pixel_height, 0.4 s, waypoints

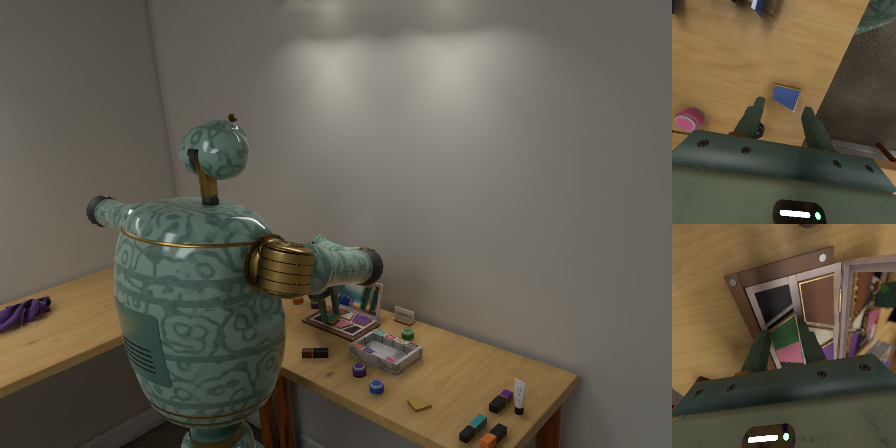R -71 808 1598, 7 100 1, 68 -5 73, 40. L -457 792 1695, 0 100 0, -67 0 -74, 52. Base. Camera 837, -2 31 95, 100 7 0

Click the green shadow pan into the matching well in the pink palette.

R329315024500500500490 L208303045 B500500500
